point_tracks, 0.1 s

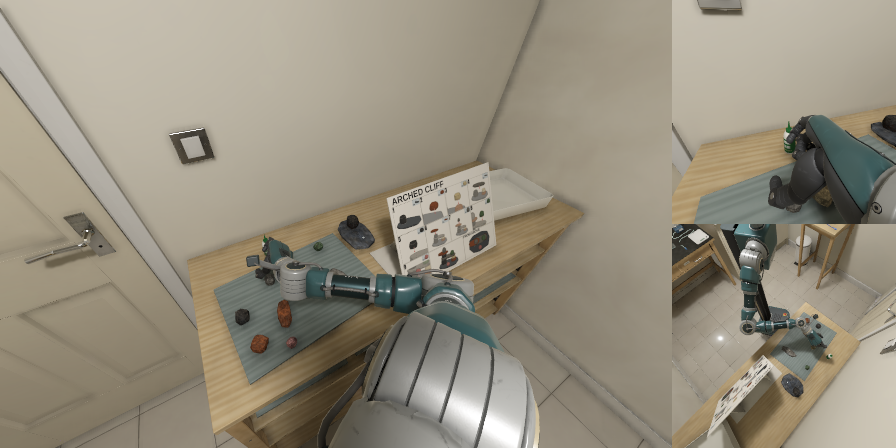R -225 109 758, -67 37 64, 8 -82 56, 35, tips 15 12 115, 15 82 114, 6 43 74, -10 40 66, -21 39 60. Base. Head -57 41. Camera 670, 0 -75 -66
0: (281.1, 247.1, 0.681)
1: (257.3, 268.0, 0.743)
2: (261.9, 251.2, 0.774)
3: (0.015, 0.012, 0.115)
4: (0.015, 0.082, 0.114)
5: (0.006, 0.043, 0.074)
6: (-0.010, 0.040, 0.066)
7: (-0.021, 0.039, 0.060)
base: (0.000, 0.000, 0.000)
head: (-1.000, 0.720)

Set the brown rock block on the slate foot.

0: (270.9, 247.1, 0.661)
1: (254.6, 273.0, 0.729)
2: (255.7, 255.9, 0.757)
3: (0.015, 0.011, 0.114)
4: (0.015, 0.081, 0.112)
5: (0.007, 0.043, 0.074)
6: (-0.011, 0.040, 0.066)
7: (-0.020, 0.039, 0.060)
head: (-0.998, 0.720)
